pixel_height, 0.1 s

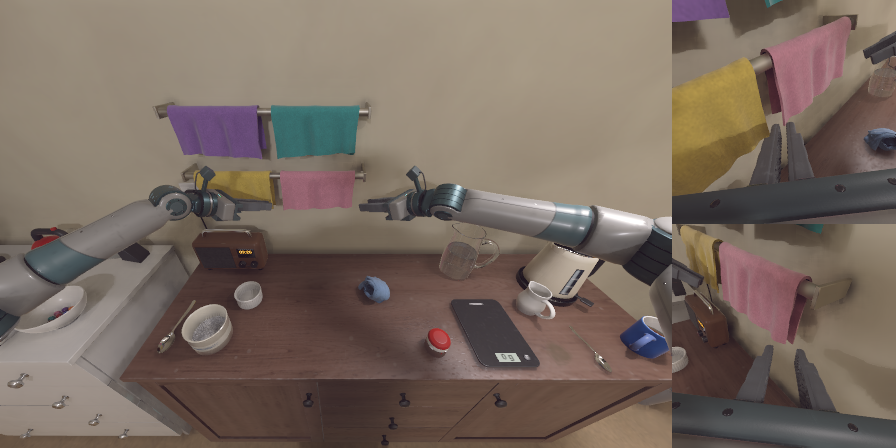R 102 368 628, -62 42 66, 73 0 68, 32. L -226 369 628, 61 42 67, 74 0 -68, 9. Base. Head 0 35. Camera 803, 0 58 82, 100 0 0

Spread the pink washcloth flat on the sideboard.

R366204434500500500497 L265205434500500500521 B500500500 E499500
